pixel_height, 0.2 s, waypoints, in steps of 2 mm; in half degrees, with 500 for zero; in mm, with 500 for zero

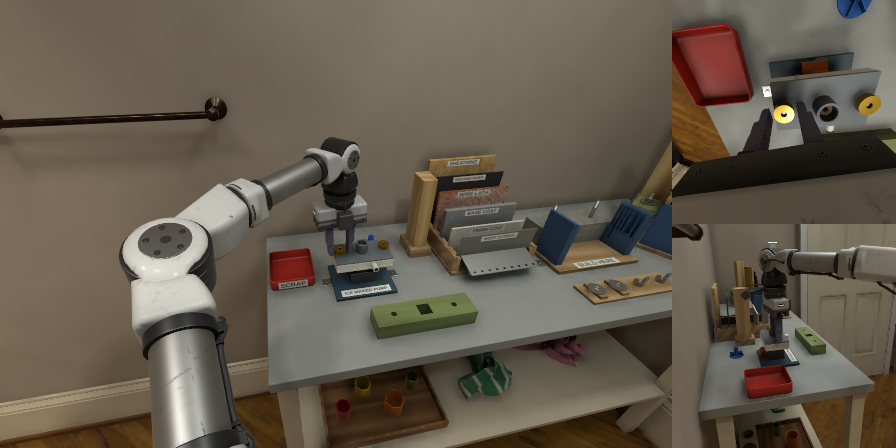R 9 437 583, 1 100 0, 95 -1 31, 35. Camera 1342, 0 54 84, 100 0 0

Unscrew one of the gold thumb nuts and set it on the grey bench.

R339247453500565500500
